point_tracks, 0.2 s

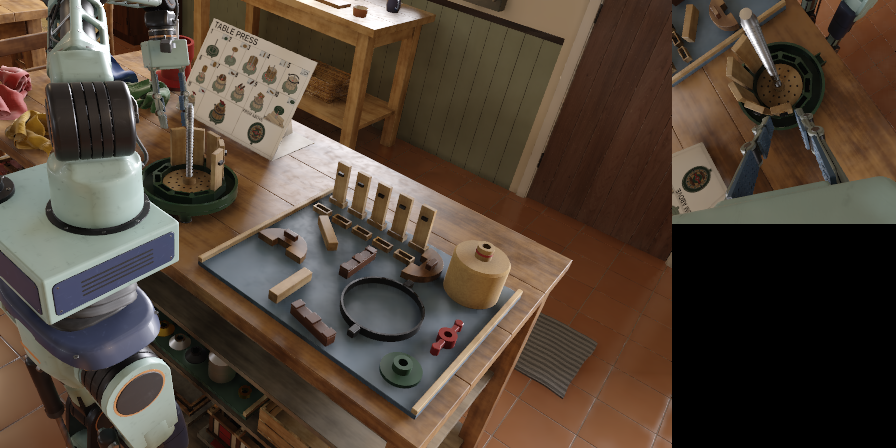R -396 -258 1440, 7 96 26, -83 20 -52, 41. Base. Camera 830, 15 -81 -56
0: (166.1, 66.9, 1.409)
1: (185.0, 116.2, 1.456)
2: (160.9, 118.8, 1.424)
base: (0.000, 0.000, 0.000)

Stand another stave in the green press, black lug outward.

0: (164.7, 55.6, 1.402)
1: (183.7, 105.5, 1.449)
2: (159.5, 107.9, 1.417)
